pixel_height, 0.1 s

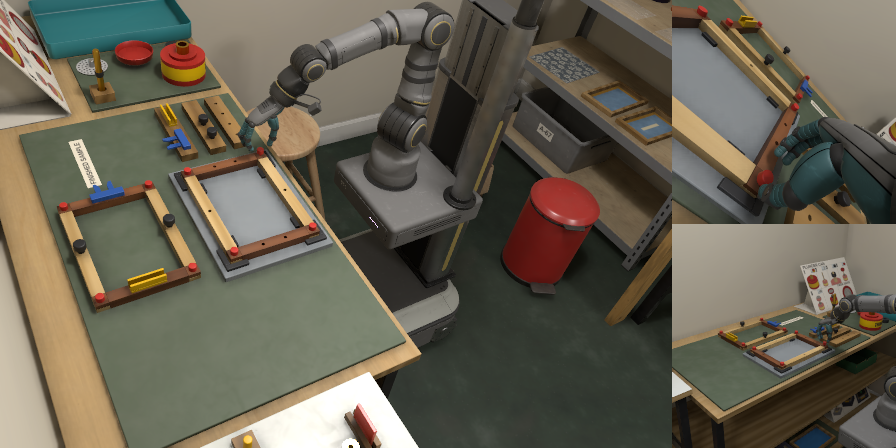R -60 908 1129, -1 100 0, -91 -1 -42, 34, tips 13 16 105, 20 62 105, 5 62 106. Base. Camera 985, 9 71 70, 99 -13 0

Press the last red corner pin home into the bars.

R251143079500500499501t500500500i500500500m500500500 B500500500
